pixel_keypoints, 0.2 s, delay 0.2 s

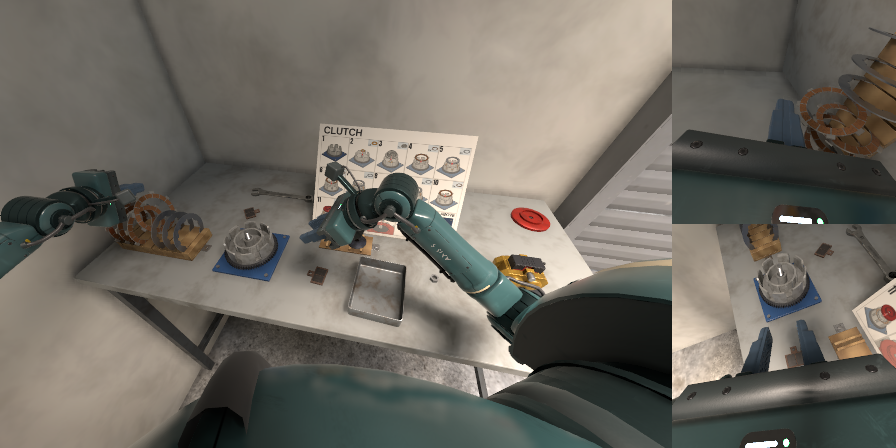R -53 15 515, -71 27 65, 36 -66 66, 33. L -488 -88 590, -2 -37 93, -8 93 37, 0. Base. Head -19 44. Camera 534, 0 -72 -69

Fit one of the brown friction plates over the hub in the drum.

R516484500 L255459483301471497301442499 B500500500 E500500
